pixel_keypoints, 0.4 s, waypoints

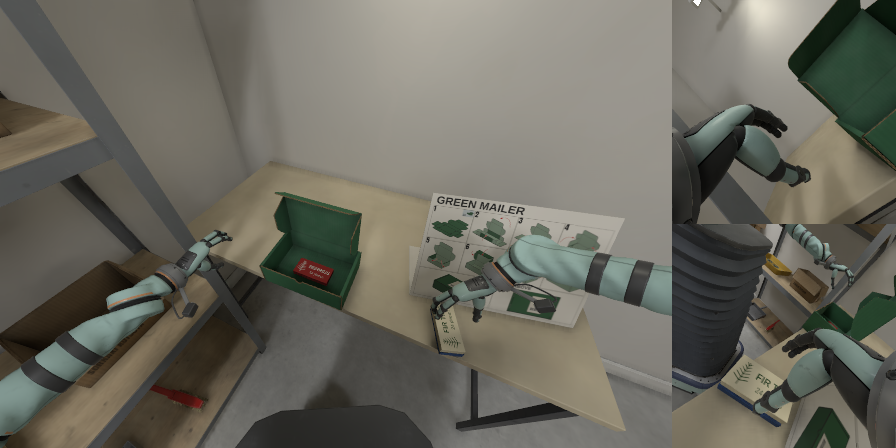R 284 216 527, -4 87 50, -99 -9 7, 76, tips 13 -5 105, 18 83 105, 4 84 105. L -298 74 594, 27 4 96, -28 96 3, 60, tips 13 -3 104, 18 -76 105, 3 -76 106. Base. Head -3 39. Camera 614, 0 -71 -71

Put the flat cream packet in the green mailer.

R633586522639644520595637520t500501500i500499500m500498500 L346546500384563500392516500t500500500i500500500m500500500 B500500500
